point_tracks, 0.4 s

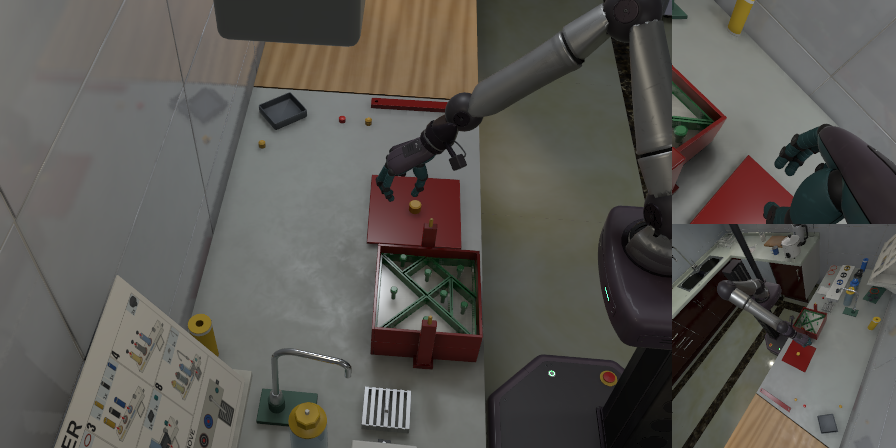R 144 -68 1659, 1 65 76, -100 7 -5, 37, tips 15 21 124, 24 72 126, 6 73 125, -10 40 66, -21 39 59. Base. Camera 1363, 0 -65 -76
0: (405.0, 151.7, 1.568)
1: (414.6, 190.7, 1.660)
2: (388.5, 192.5, 1.658)
3: (0.015, 0.021, 0.124)
4: (0.024, 0.072, 0.126)
5: (0.006, 0.073, 0.125)
6: (-0.010, 0.040, 0.066)
7: (-0.021, 0.039, 0.059)
base: (0.000, 0.000, 0.000)

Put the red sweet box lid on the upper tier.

0: (405.3, 151.7, 1.567)
1: (415.0, 190.7, 1.660)
2: (388.7, 192.5, 1.657)
3: (0.015, 0.020, 0.124)
base: (-0.030, -0.068, 0.002)
